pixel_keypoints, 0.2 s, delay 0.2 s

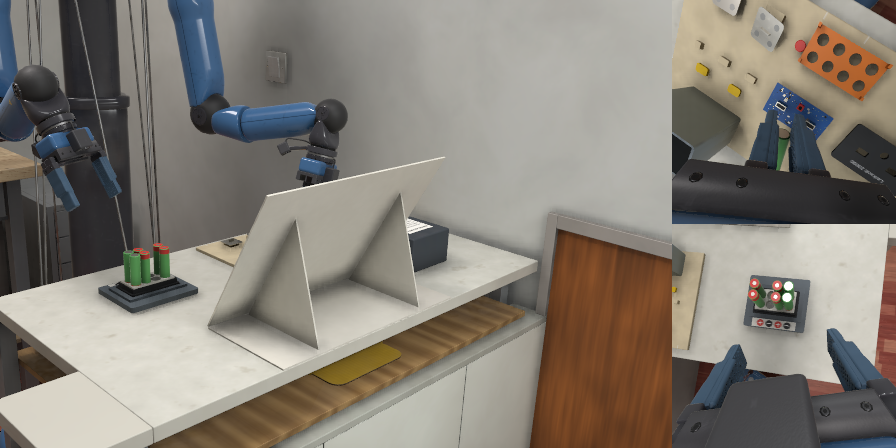R -442 -51 1374, 45 89 3, -46 26 -85, 94. L -64 -19 1666, -24 97 9, 40 1 92, 17. Base. Camera 562, 4 -95 -31

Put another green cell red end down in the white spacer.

L455409480429482460427479468 B500500500
